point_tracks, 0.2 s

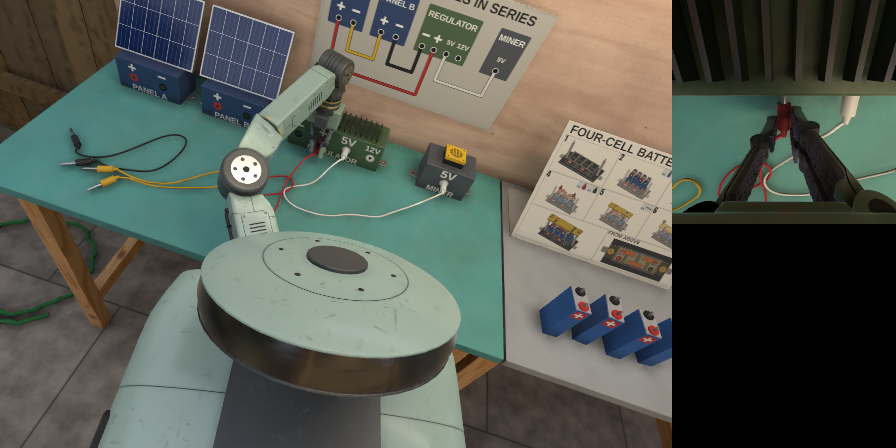R -52 -216 1144, -21 62 76, 95 33 -1, 16. Base. Camera 1761, 21 -62 -76
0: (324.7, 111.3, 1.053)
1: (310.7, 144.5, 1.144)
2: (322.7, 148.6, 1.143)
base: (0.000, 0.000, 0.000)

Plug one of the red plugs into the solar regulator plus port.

0: (326.2, 108.8, 1.060)
1: (315.0, 142.3, 1.153)
2: (321.7, 144.6, 1.153)
